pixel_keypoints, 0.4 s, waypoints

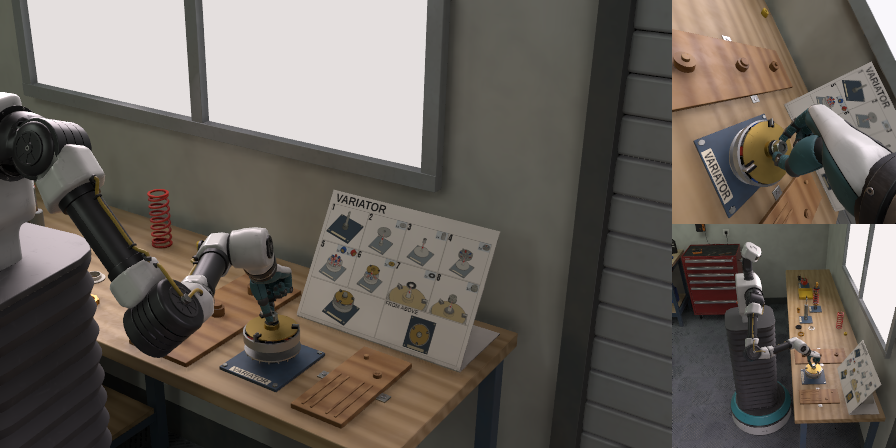R -135 182 1876, 16 91 38, 6 -40 92, 7, tips 15 31 124, 16 62 126, 7 44 68, -10 40 60, -21 39 54. Base. Camera 1028, 0 -92 -40

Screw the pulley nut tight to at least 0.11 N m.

R436556494431633503439629496t502519493i503478491m500500497r500501497l500500498 B500500500
